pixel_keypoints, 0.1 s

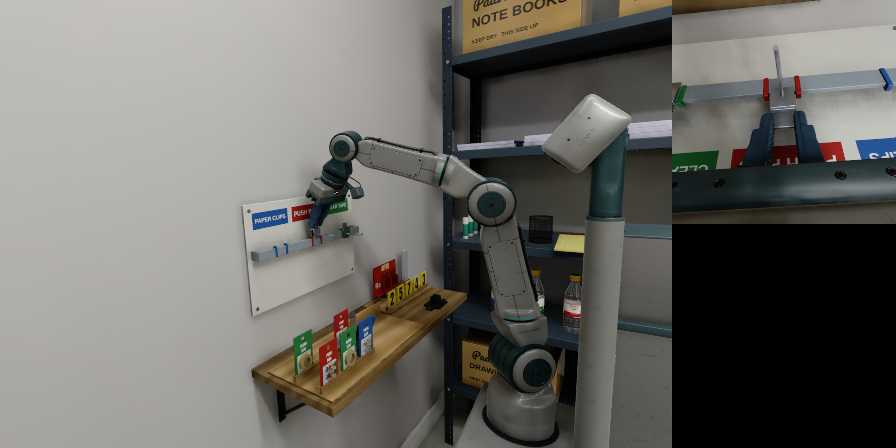R -55 -6 985, -36 82 45, -62 15 -77, 19. Camera 470, -5 -99 -15

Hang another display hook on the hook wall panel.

R495441501483497498475499504
